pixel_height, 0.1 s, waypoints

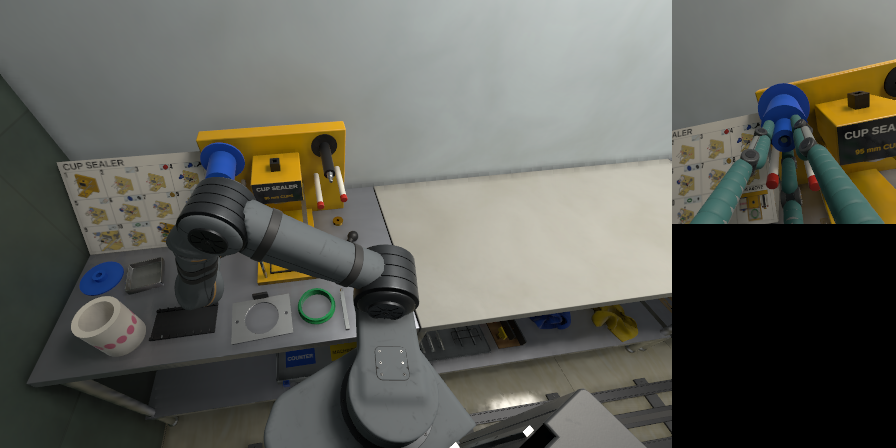R -309 521 590, -14 0 99, 86 -51 12, 30. Base. Head -31 48. Camera 806, 0 75 66, 100 0 0

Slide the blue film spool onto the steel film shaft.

R219179285499500500471 B500501500
